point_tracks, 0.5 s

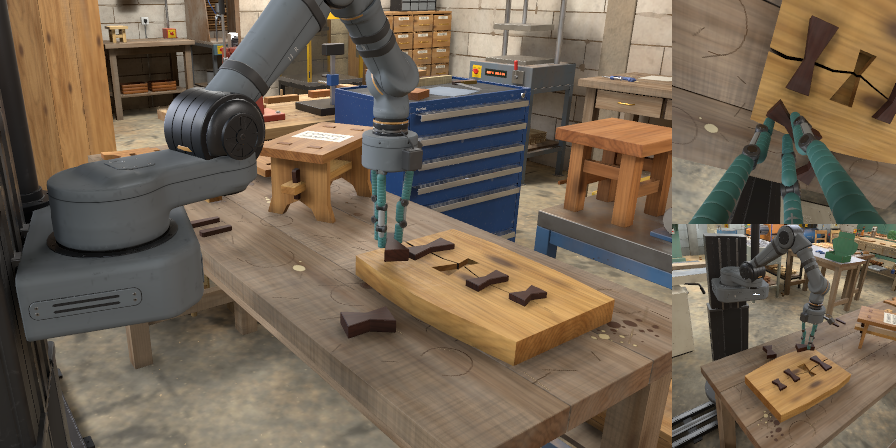R 96 24 1193, -1 94 33, 99 -3 10, 30. Base. Camera 534, 0 -94 -35
0: (387.7, 174.2, 1.153)
1: (372.4, 235.8, 1.191)
2: (398.4, 235.0, 1.196)
base: (0.000, 0.000, 0.000)

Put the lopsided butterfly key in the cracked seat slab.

0: (435.4, 174.5, 1.150)
1: (422.1, 233.6, 1.201)
2: (441.2, 238.1, 1.179)
